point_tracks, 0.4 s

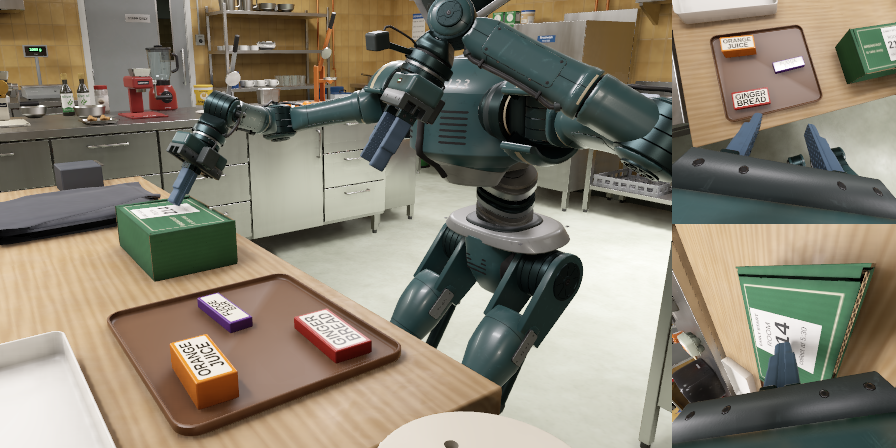R -314 -50 1114, -39 89 -22, 53 42 74, 0. L 55 -95 801, -50 85 18, -13 -28 95, 60. Base. Camera 372, -1 -96 -28
0: (202.4, 144.8, 1.140)
1: (171.4, 195.1, 1.107)
2: (178.8, 199.7, 1.121)
10: (418.4, 79.8, 0.779)
11: (368.3, 151.1, 0.839)
12: (379.7, 160.5, 0.763)
base: (0.000, 0.000, 0.000)

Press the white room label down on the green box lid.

0: (204.8, 151.7, 1.146)
1: (174.2, 202.0, 1.112)
2: (181.6, 206.5, 1.127)
10: (418.3, 79.9, 0.779)
11: (368.2, 151.2, 0.839)
12: (379.5, 160.7, 0.763)
